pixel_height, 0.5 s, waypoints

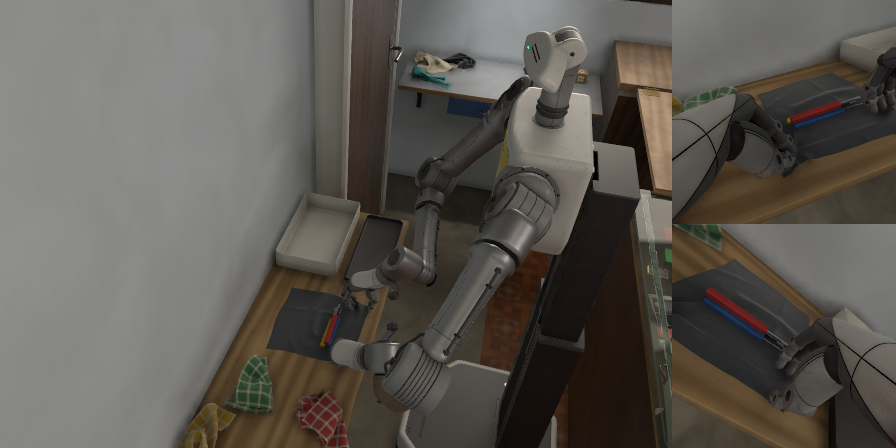R 84 1352 1172, -2 100 1, -96 -2 29, 31, tips 15 27 134, 25 75 136, 6 75 135, -12 75 131. L 46 1342 989, 7 91 42, 96 5 -28, 0, tips 18 -46 133, 26 -56 136, 6 -54 135, -11 -55 131. Base. Camera 1371, 1 66 75, 100 -1 0

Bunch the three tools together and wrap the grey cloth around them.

R359306017500500500491t501506500i500495500m500495500r500495500 L347355029t501496499i499502499m500500500r500500500 B500500500
